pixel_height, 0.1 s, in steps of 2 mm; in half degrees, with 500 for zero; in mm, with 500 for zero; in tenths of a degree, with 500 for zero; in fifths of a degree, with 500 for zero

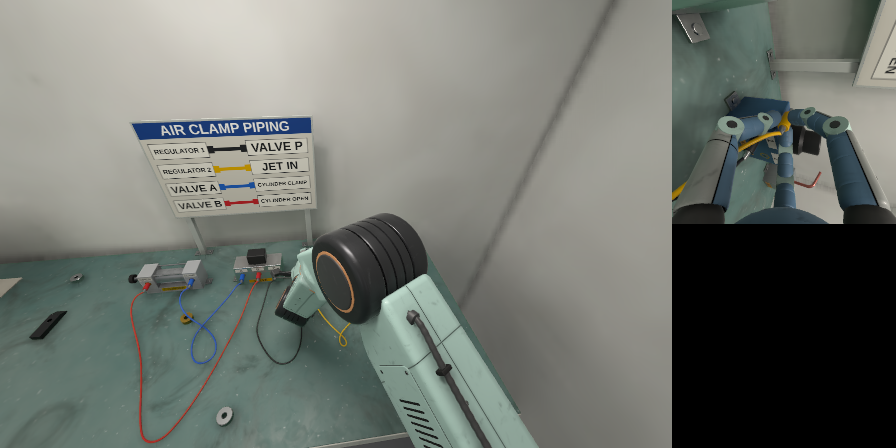R -73 586 583, 8 33 94, 55 -80 23, 10, tips 0 -12 145, 12 7 145, -10 9 146. Base. Head -7 38. Camera 1522, 0 61 79, 100 0 0

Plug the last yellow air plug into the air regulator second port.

R313257473500499502490t500504498i494497497m506494496 B500500500
